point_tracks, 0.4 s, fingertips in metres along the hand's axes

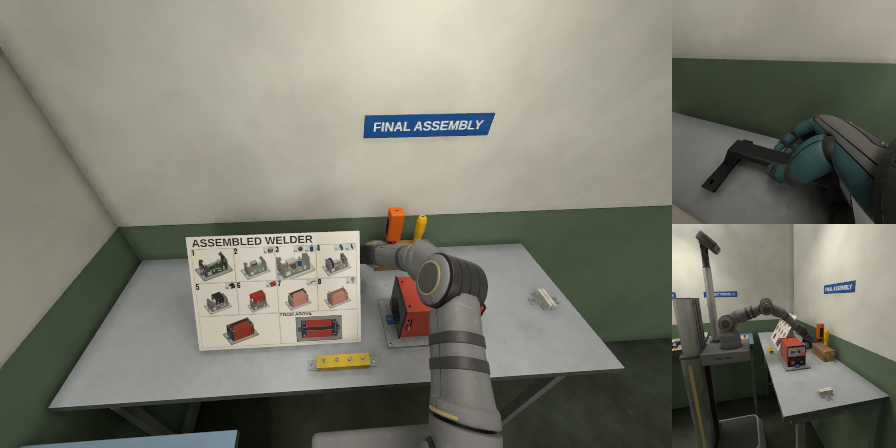R -39 115 910, -71 57 42, -6 -64 77, 17, tips 13 24 104, 18 54 106, 4 54 105. Base. Camera 715, 0 -77 -64
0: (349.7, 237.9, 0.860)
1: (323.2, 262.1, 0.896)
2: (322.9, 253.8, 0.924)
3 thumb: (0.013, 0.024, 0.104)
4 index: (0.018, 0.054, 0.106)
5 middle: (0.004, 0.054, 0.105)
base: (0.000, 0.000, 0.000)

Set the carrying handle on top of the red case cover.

0: (349.7, 233.9, 0.849)
1: (322.9, 257.0, 0.891)
2: (322.8, 252.0, 0.908)
3 thumb: (0.014, 0.039, 0.100)
4 index: (0.017, 0.044, 0.103)
5 middle: (0.004, 0.048, 0.103)
